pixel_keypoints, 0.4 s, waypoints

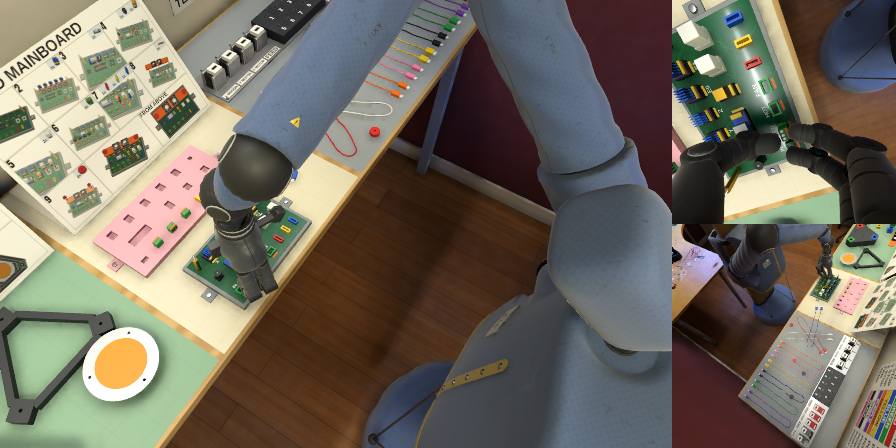R -163 91 922, -5 51 86, 54 74 -40, 6, tips 0 -15 158, 15 14 160, -15 13 160. Base. Camera 1618, 3 -52 -85

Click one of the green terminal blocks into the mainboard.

R404528504409567503413581505t500502499i500497499m500495500 B500500500
